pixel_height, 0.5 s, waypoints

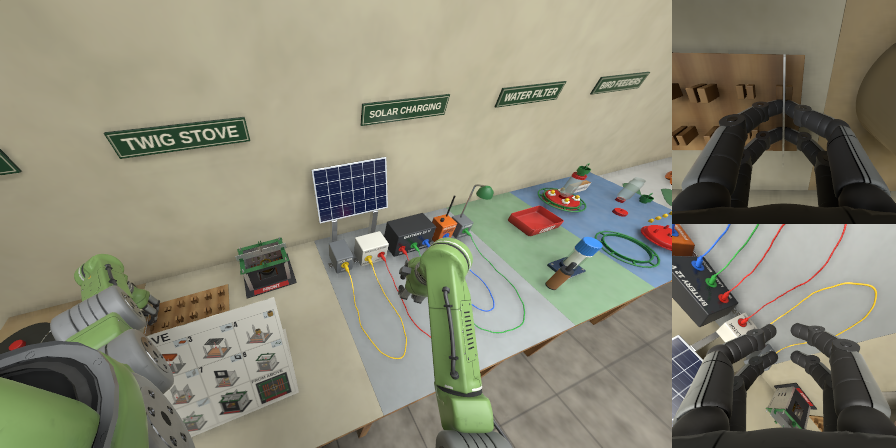R 208 591 397, 0 91 42, -25 41 -88, 15, tips 18 -16 146, 18 16 146, -18 15 147, -18 -16 147. L -624 781 390, 0 100 0, -94 -1 -33, 0, tips 18 5 145, 18 -6 146, -18 -6 146, -18 6 145. Base. Camera 813, 0 67 74, 100 0 0

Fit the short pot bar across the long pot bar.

R408283221500500500501t500500500i500500500m500500500r500500500 L145305092510498506500t500476485i500535476m500535476r500466476 B500500500
